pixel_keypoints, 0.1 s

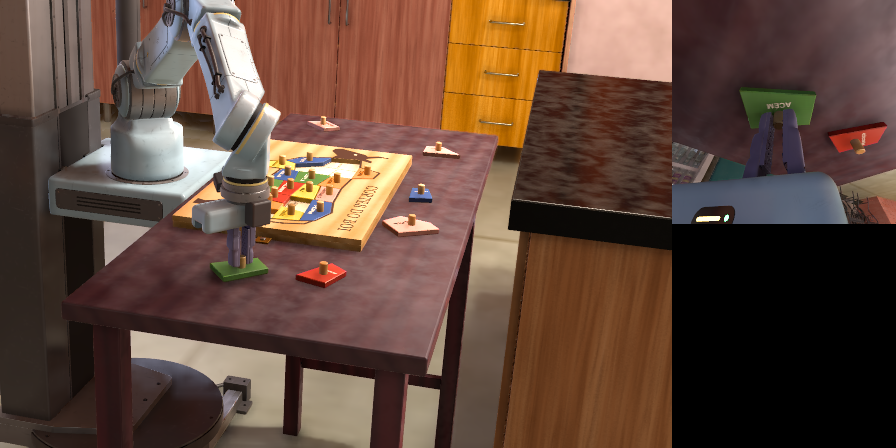R -134 45 1432, -5 94 35, 77 -18 61, 11. Base. Camera 575, 5 -94 -35

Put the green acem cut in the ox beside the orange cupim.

R409401494401522495415517494 B500500500
